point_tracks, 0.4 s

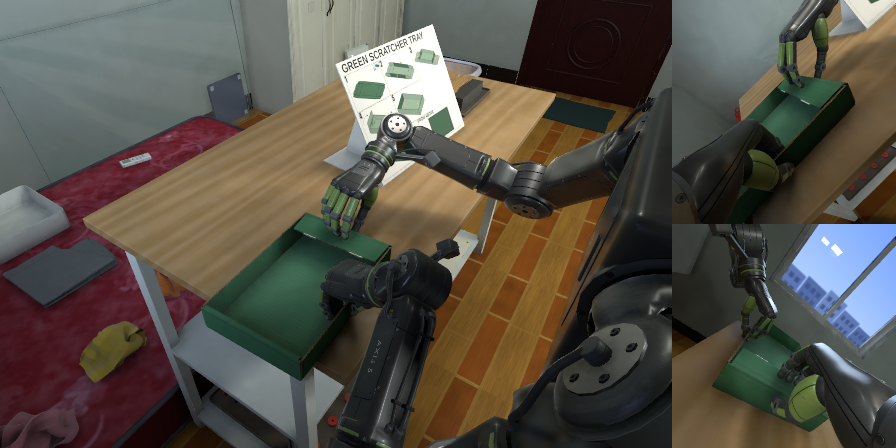R 26 12 860, -25 93 29, -54 11 -84, 28, tips 15 26 124, 21 69 126, 4 69 125, -13 69 121, -28 71 109. L 24 141 747, -10 70 71, 67 57 -46, 0, tips 16 -40 123, 21 -53 126, 3 -49 125, -12 -46 121, -28 -49 109. Base. Camera 1384, 0 -78 -63
0: (365.0, 170.2, 0.826)
1: (354.6, 227.7, 0.880)
2: (342.0, 230.8, 0.840)
3: (0.015, 0.026, 0.124)
4: (0.021, 0.069, 0.126)
5: (0.004, 0.069, 0.125)
6: (-0.013, 0.069, 0.121)
7: (-0.028, 0.071, 0.109)
10: (359.0, 261.0, 0.661)
11: (353.0, 309.9, 0.742)
12: (344.9, 302.1, 0.751)
13: (0.016, -0.040, 0.123)
14: (0.021, -0.053, 0.126)
15: (0.003, -0.049, 0.125)
16: (-0.012, -0.046, 0.121)
17: (-0.028, -0.049, 0.109)
base: (0.000, 0.000, 0.000)

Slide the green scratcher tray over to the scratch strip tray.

0: (354.9, 178.0, 0.805)
1: (354.6, 229.1, 0.883)
2: (340.9, 238.4, 0.848)
4: (0.021, 0.068, 0.125)
5: (0.003, 0.067, 0.126)
10: (358.8, 263.6, 0.664)
11: (353.2, 312.7, 0.744)
12: (345.1, 304.9, 0.753)
13: (0.016, -0.075, 0.103)
14: (0.018, -0.024, 0.110)
15: (0.004, -0.042, 0.121)
16: (-0.012, -0.044, 0.120)
